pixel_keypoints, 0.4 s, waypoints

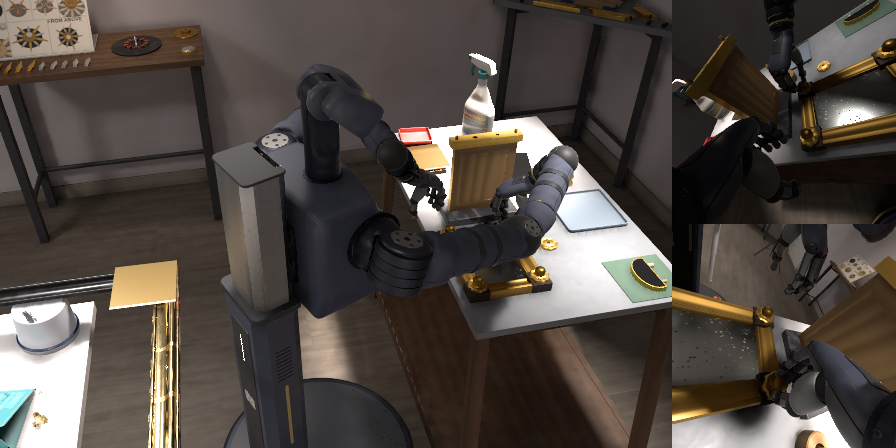R 449 -13 1800, 2 80 60, -92 -22 32, 16, tips 14 31 124, 21 63 125, 4 61 125, -12 57 122, -28 60 109. L 230 -34 1751, 2 80 60, -83 35 -43, 58, tips 15 -10 124, 21 -84 126, 4 -83 125, -12 -84 122, -28 -86 109. Base. Camera 1887, -2 -80 -60

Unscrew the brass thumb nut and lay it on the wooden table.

R675433499678494497661488500t500495500i500505500m500506500r500504500l500504500 L591419500578485501599472499t500500500i500500500r500500500
